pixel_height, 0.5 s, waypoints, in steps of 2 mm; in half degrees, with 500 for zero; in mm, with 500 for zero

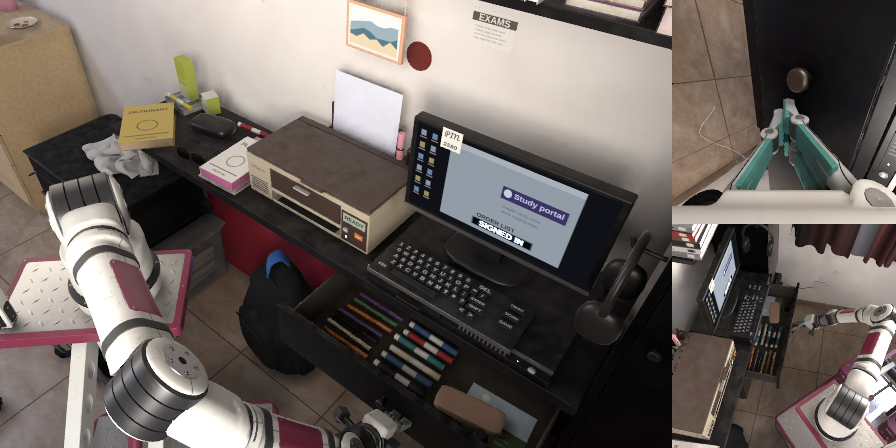R 131 1011 526, 50 64 58, 42 -77 49, 0. Camera 1675, 0 67 74, 100 -1 0

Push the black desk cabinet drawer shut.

R411404332
